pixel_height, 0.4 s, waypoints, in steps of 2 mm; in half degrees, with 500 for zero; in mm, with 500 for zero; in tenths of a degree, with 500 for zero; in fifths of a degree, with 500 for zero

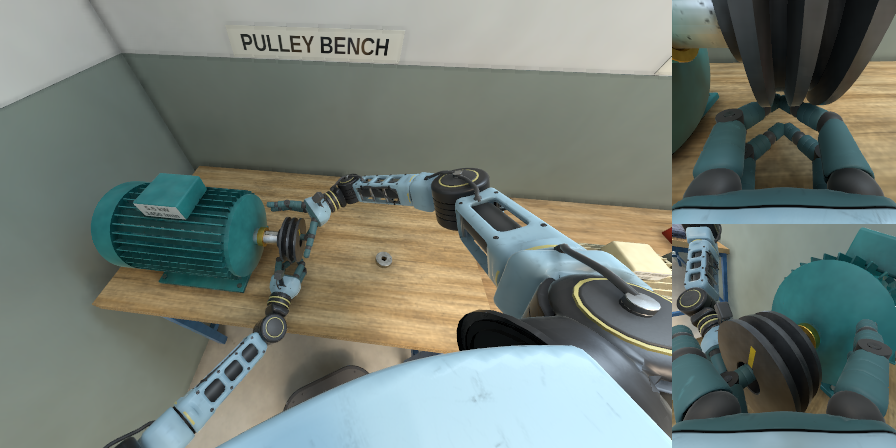R -137 495 361, -83 20 -53, -56 -30 77, 112, tips 19 -93 114, 19 80 125, -19 81 123, -19 -14 124. L -127 617 347, 16 11 98, 99 1 -16, 0, tips 18 1 129, 19 -9 131, -19 -5 130, -19 5 130. Base. Head -22 52. Camera 1484, 0 79 61, 100 0 0

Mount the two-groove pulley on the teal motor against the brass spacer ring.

R285230494500500499500t500500500i500500500m500500500r500504499 L294255436500500501501t501483490i500532479m500529479r500470480 B500500500
